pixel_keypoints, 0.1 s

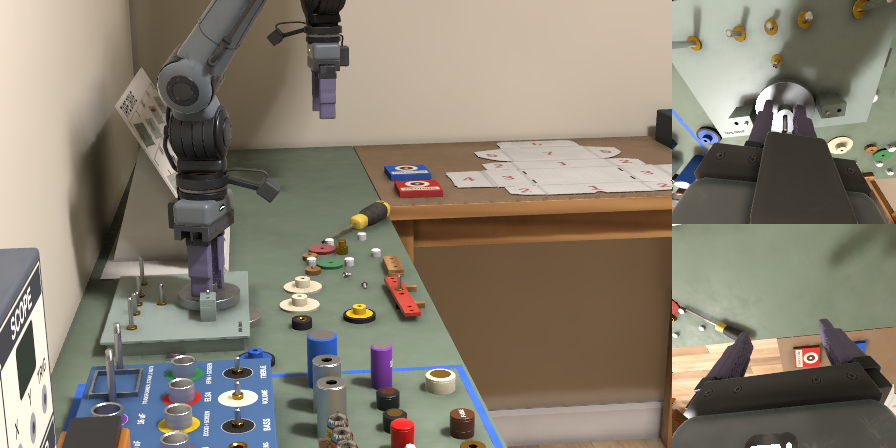R -23 -215 2038, 1 97 24, -14 -24 96, 94. L -173 80 1481, 2 96 27, 26 -26 93, 31. Base. Camera 526, -2 -96 -27

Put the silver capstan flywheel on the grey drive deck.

R486229500 L368456500379574501364594498 B500500500
